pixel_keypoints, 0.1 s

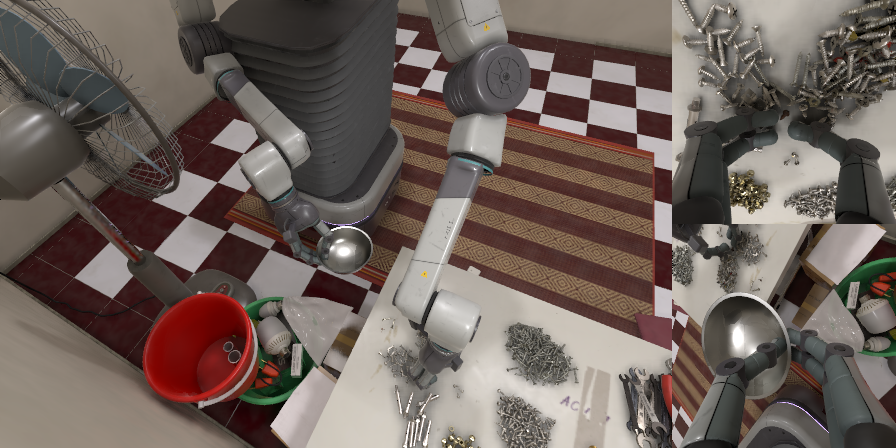R -32 69 759, 44 74 51, -90 36 25, 0, tips 0 -5 144, 12 7 146, -12 9 146. L 209 315 731, 7 68 73, 83 -44 34, 9, tips 0 12 128, 12 -13 130, -12 -13 131. Camera 788, -6 -59 -81

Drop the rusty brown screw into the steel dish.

R458484499489542499481547499t500528481i500475484m500475486 L605683508602710509590725506t500504503i500500500m500500500
